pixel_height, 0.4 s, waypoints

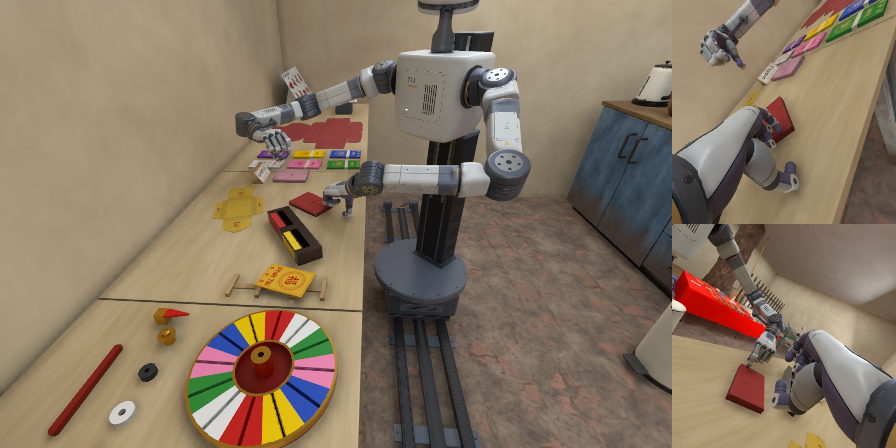R -181 384 1023, 46 77 -45, 55 -64 -54, 18, tips 17 24 106, 17 70 108, 6 44 74, -10 40 66, -21 39 59. L -14 515 888, -18 97 18, 68 26 -69, 34, tips 16 -16 112, 14 -86 117, 6 -43 74, -10 -40 66, -22 -39 60. Base. Camera 525, -2 54 84, 100 4 0

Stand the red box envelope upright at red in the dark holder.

R286157140500500500499t500500500i500500500m500500501r500500500l500500500 L337203033499498498542t500533509i501480506m500500500r500500499l500500500 B500500500
